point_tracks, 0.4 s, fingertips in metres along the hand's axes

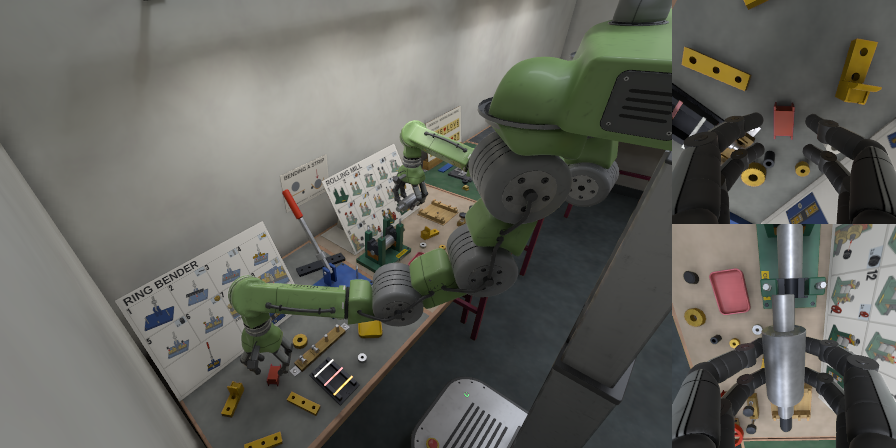R 264 -78 1217, 8 81 58, -70 -37 61, 31, tips 19 -23 146, 18 24 146, -18 24 146, -18 -23 146. L -166 356 861, 7 81 58, -99 1 10, 43, tips 18 29 147, 18 -29 147, -18 -29 147, -18 29 146. Base. Camera 841, -7 -81 -58
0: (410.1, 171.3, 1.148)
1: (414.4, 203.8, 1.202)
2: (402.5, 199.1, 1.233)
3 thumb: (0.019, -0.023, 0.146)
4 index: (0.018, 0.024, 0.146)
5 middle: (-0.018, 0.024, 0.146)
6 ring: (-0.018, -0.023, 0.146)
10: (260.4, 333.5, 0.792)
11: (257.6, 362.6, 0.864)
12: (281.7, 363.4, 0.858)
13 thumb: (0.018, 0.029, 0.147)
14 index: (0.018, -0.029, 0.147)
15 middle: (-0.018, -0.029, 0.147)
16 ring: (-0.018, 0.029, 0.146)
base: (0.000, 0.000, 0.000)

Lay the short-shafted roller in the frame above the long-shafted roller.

0: (390.4, 176.1, 1.090)
1: (393.7, 209.3, 1.148)
2: (385.2, 205.7, 1.170)
3 thumb: (0.019, 0.003, 0.134)
4 index: (0.018, -0.014, 0.126)
5 middle: (-0.018, -0.015, 0.126)
6 ring: (-0.018, 0.015, 0.126)
10: (260.3, 333.7, 0.792)
11: (257.4, 362.8, 0.864)
12: (281.7, 363.6, 0.858)
13 thumb: (0.018, 0.030, 0.147)
14 index: (0.018, -0.030, 0.147)
15 middle: (-0.018, -0.030, 0.147)
16 ring: (-0.018, 0.030, 0.147)
